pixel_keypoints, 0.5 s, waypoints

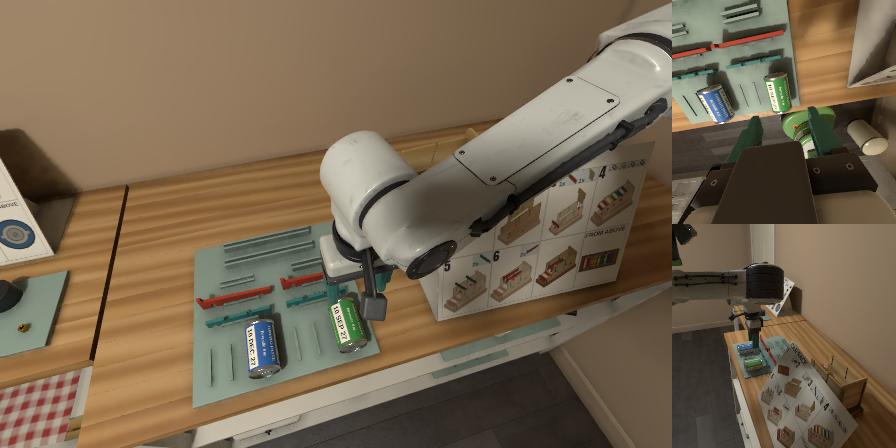R 31 97 465, 0 62 79, 96 -21 16, 66. Base. Camera 605, 0 -62 -79

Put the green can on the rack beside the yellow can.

R515602679489654647535636643 B500500500
